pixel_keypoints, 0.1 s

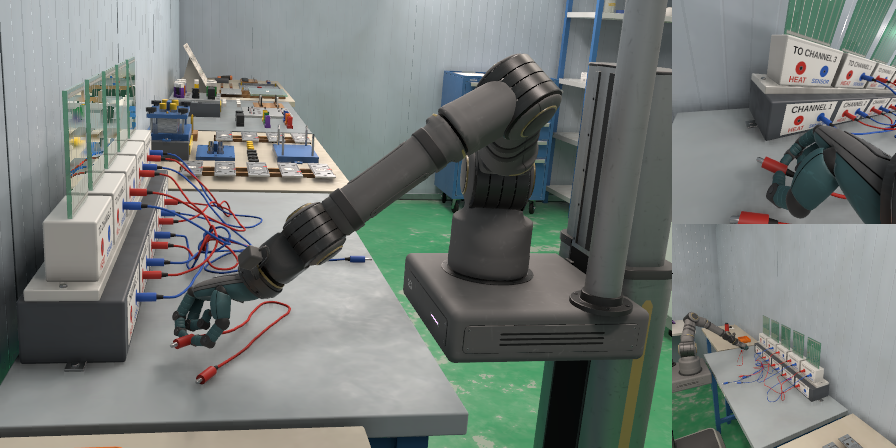R -188 154 963, -40 90 -18, -75 -21 62, 3, tips 15 27 90, 15 48 92, 6 38 53. Base. Camera 439, 5 -96 -26

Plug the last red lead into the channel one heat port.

R401527519356647538352640539t501511495i502489493m500500500 B500500500
